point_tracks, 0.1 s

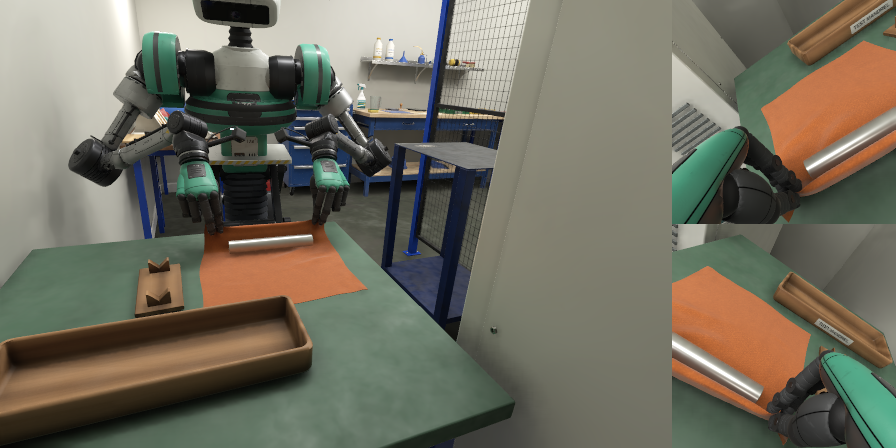R -253 6 765, 6 92 39, 34 34 -88, 0, tips 15 39 126, 24 50 126, 7 50 127, -10 41 64, -21 39 58. L -40 -13 844, -14 94 30, -34 -33 88, 0, tips 16 -38 126, 25 -48 125, 9 -49 127, -10 -40 64, -21 -39 57. Base. Camera 1215, 5 -93 -37
0: (202.3, 170.0, 0.719)
1: (213.6, 224.4, 0.774)
2: (214.1, 227.7, 0.757)
3: (0.015, 0.039, 0.126)
4: (0.024, 0.050, 0.126)
5: (0.007, 0.050, 0.127)
6: (-0.010, 0.041, 0.064)
7: (-0.021, 0.039, 0.058)
10: (324.6, 165.9, 0.808)
11: (316.4, 216.2, 0.852)
12: (319.0, 219.0, 0.835)
13: (0.016, -0.038, 0.126)
14: (0.025, -0.048, 0.125)
15: (0.009, -0.049, 0.127)
16: (-0.010, -0.040, 0.064)
17: (-0.021, -0.039, 0.057)
base: (0.000, 0.000, 0.000)

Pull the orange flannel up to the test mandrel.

0: (202.3, 169.3, 0.718)
1: (213.6, 223.8, 0.773)
2: (214.1, 227.2, 0.755)
3: (0.017, 0.059, 0.119)
4: (0.021, 0.042, 0.123)
5: (0.006, 0.040, 0.122)
6: (-0.010, 0.041, 0.061)
7: (-0.020, 0.039, 0.055)
10: (324.9, 165.8, 0.807)
11: (316.6, 216.1, 0.852)
12: (319.3, 218.8, 0.834)
13: (0.017, -0.058, 0.119)
14: (0.021, -0.040, 0.122)
15: (0.006, -0.040, 0.122)
16: (-0.010, -0.040, 0.061)
17: (-0.020, -0.039, 0.055)
